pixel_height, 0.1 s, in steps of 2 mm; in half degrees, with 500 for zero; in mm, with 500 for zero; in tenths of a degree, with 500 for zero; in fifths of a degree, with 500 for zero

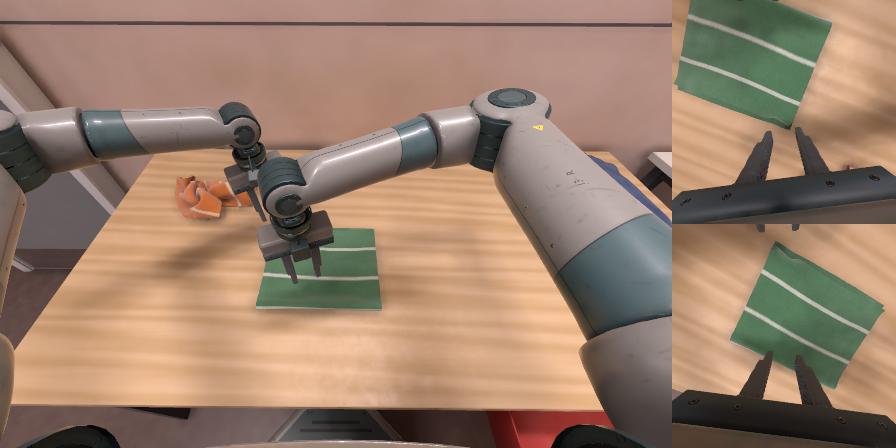R -67 534 301, 4 100 1, 95 -4 31, 41. L -172 545 494, 7 100 3, -88 7 -46, 41. Base. Head 0 50. Camera 1434, 0 77 64, 100 0 0

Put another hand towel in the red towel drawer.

R290278447501515499500 L272215440501518498500 B500500500
